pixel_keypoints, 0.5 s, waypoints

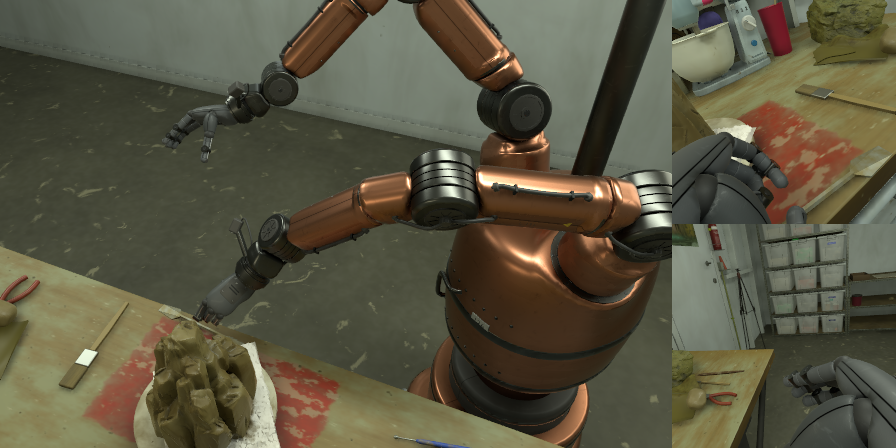R -284 -142 1100, -47 88 -11, -82 -38 43, 81, tips 13 -10 103, 18 89 104, 3 90 105, -11 90 102. L -233 159 1082, -40 45 80, 58 -55 60, 10, tips 14 -23 91, 15 -55 92, 5 -36 62, -8 -34 55. Camera 1790, -1 -74 -67

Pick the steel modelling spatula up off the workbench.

R381307500 L380616522372639521361655521t500500500i500500500m500500499r500500500
